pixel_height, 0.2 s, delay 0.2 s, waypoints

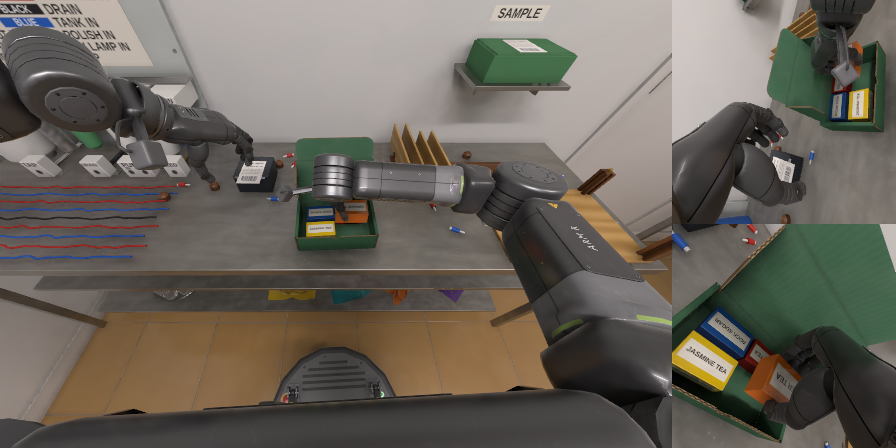R 24 445 392, 24 97 1, -4 0 100, 47, tips 16 15 124, 21 77 125, 4 77 125, -13 77 121, -28 73 109. L -209 283 352, -12 97 21, -74 5 -67, 62, tips 15 -9 125, 21 -85 125, 4 -85 125, -13 -85 122, -27 -88 109. Base. Head -3 50. Camera 575, 0 80 60, 100 0 0

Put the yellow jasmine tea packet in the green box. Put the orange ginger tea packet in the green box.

R347220068499500529485t499514498i501493499m499496499r500497499l500500500 L228167292500499500501t500500500i500500500m500500500r500501500l500500500 B500500500 E500499
